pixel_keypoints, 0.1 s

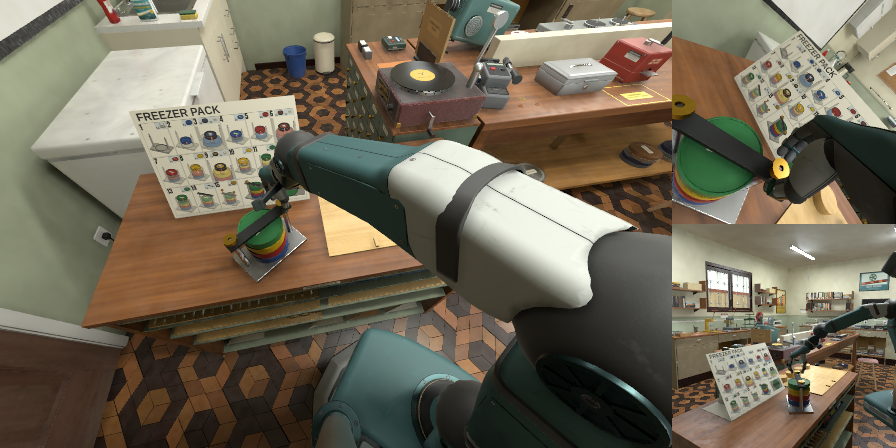R -138 -56 581, 0 56 83, -61 -66 44, 37, tips 15 21 124, 21 72 125, 4 73 125. Base. Head 30 56. Camera 1421, 0 -56 -83

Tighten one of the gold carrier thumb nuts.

R430402479452479468433443498t500476500i500524500m500524500 B500500500
